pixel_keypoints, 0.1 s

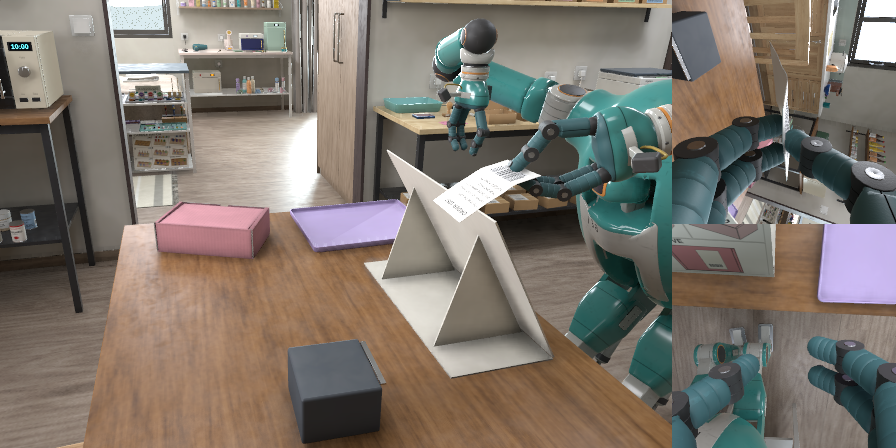R 296 -177 1208, -2 93 37, -38 -35 86, 34, tips 0 -26 145, 12 25 147, -12 25 147. L 233 -68 664, -94 25 23, -32 -88 -34, 0, tips 0 8 145, 12 -7 146, -12 -5 146. Base. Camera 545, 2 -93 -38

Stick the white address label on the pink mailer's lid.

R635302500637388498621379503t500500500i500500500m500500500 L785376500t500494497i500504498m500506497 B497494505
